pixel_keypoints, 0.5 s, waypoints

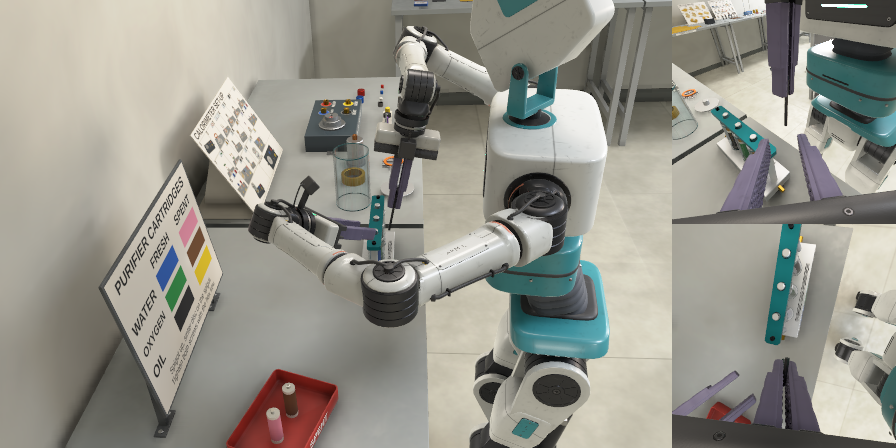R 126 -49 1405, -13 85 51, 99 15 1, 4. L 54 13 1378, 69 6 72, 67 33 -67, 36. Base. Camera 995, -6 -83 -55

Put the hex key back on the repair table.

R577389500562465495568464503 L507516522557506515541490509 B500500500
